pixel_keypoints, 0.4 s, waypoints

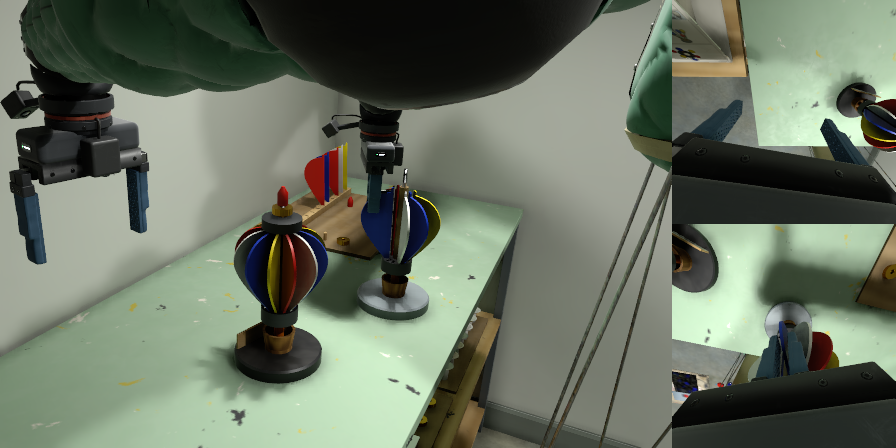R 68 -36 1080, -5 93 35, -5 -35 93, 12. L -268 12 647, -5 93 35, 61 -25 75, 110. Base. Camera 547, 6 -93 -35

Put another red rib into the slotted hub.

R542336488538438489536431489 L245353500306493500197540500 B500500500
